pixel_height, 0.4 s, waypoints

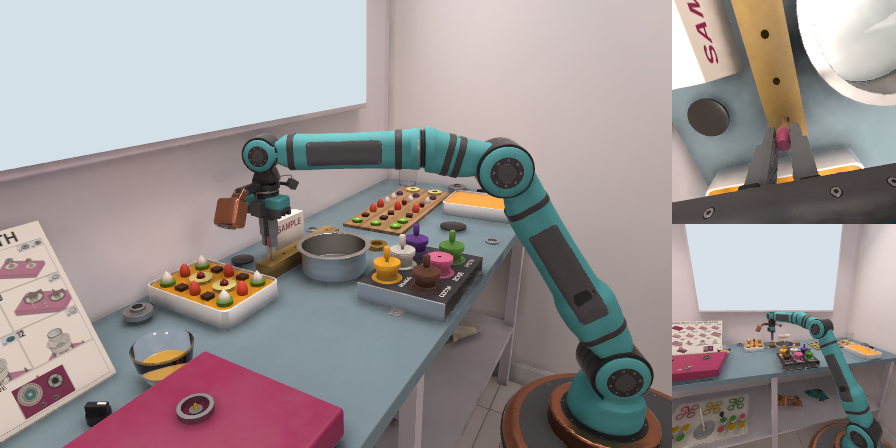R -176 434 1107, 0 100 -1, 85 -1 -53, 14. Base. Camera 524, -1 33 94, 100 2 0

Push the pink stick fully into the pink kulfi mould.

R276211168500500501486 B500500500
